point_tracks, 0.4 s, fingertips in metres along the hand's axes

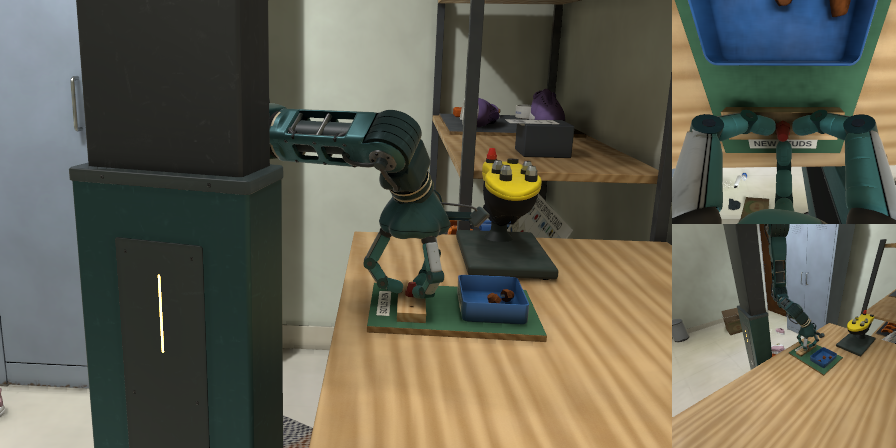R 111 102 1039, -2 97 25, -58 20 -79, 23, tips 0 -20 137, 17 10 136, -18 10 136. Base. Camera 1207, 1 -97 -25
0: (413.8, 213.1, 1.009)
1: (417.5, 288.5, 1.056)
2: (402.8, 296.6, 1.022)
3 thumb: (0.000, -0.020, 0.137)
4 index: (0.017, 0.010, 0.136)
5 middle: (-0.018, 0.010, 0.136)
base: (0.000, 0.000, 0.000)

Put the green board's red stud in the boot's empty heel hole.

0: (414.3, 213.3, 1.009)
1: (416.7, 289.4, 1.053)
2: (404.8, 296.0, 1.026)
3 thumb: (0.000, -0.015, 0.137)
4 index: (0.013, 0.008, 0.136)
5 middle: (-0.014, 0.008, 0.136)
